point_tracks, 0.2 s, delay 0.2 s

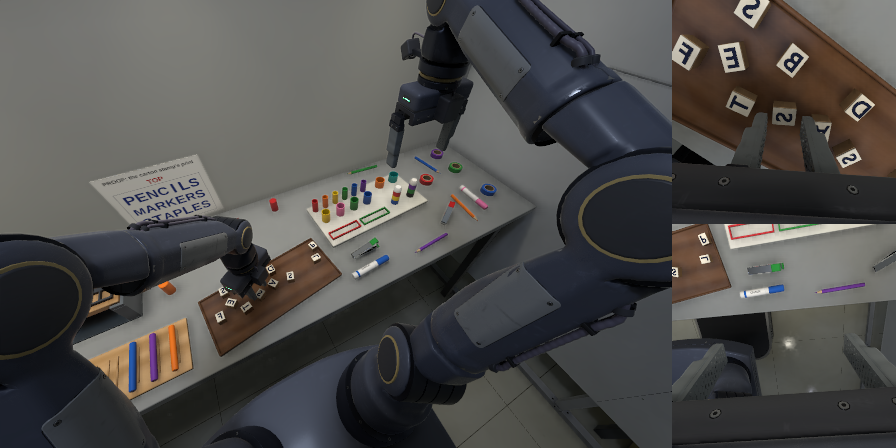R 156 -138 474, 0 65 76, 89 -35 30, 110. L -203 167 642, 0 65 76, 41 -69 59, 31. Base. Camera 648, 0 -65 -76
0: (437.0, 82.0, 0.383)
1: (389.1, 159.5, 0.455)
2: (443.4, 141.7, 0.494)
10: (243.0, 263.1, 0.551)
11: (262.0, 279.6, 0.657)
12: (250.1, 296.3, 0.627)
base: (0.000, 0.000, 0.000)

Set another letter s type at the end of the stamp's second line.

0: (437.1, 82.0, 0.383)
1: (389.2, 159.5, 0.455)
2: (443.5, 141.7, 0.494)
10: (245.1, 267.5, 0.563)
11: (263.5, 282.7, 0.670)
12: (251.9, 299.3, 0.640)
